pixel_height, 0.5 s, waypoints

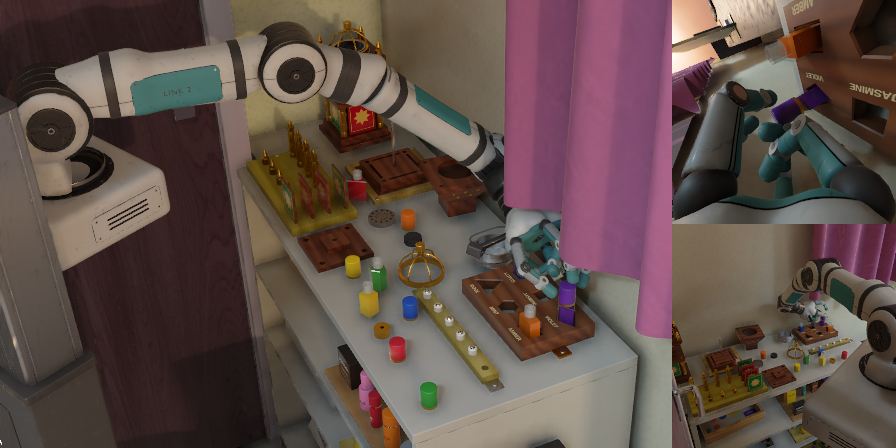R 276 1031 1331, 33 47 -82, 83 28 49, 31, tips 0 -26 146, -21 7 87, -10 -14 112, -16 22 147, -39 -13 146. Base. Camera 1115, -4 55 83, 100 8 0

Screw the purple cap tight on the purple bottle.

R561287086499439499502t500500500i501499506m498497493r500500500l500500500
